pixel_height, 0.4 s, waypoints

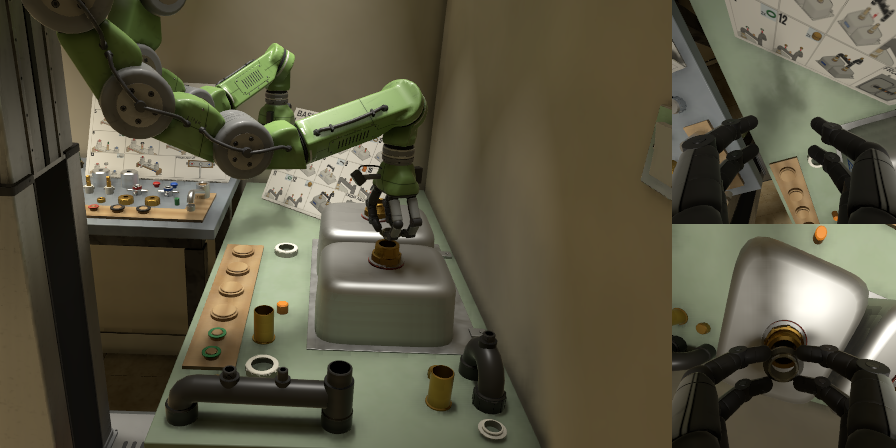R 130 454 1047, 0 100 -1, -38 1 92, 24, tips 19 -20 131, 18 20 131, -18 17 132, -18 -20 131. L -138 452 1524, 0 100 0, 95 0 -31, 58, tips 18 37 146, 18 -37 146, -18 -37 146, -18 37 146. Base. Camera 637, 2 38 92, 100 -5 0

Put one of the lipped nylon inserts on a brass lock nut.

R387239172500500500485t500506497i500492497m500491496r500507497 L275157185500500500501t500500500i500500500m500499500r500500500 B500500500
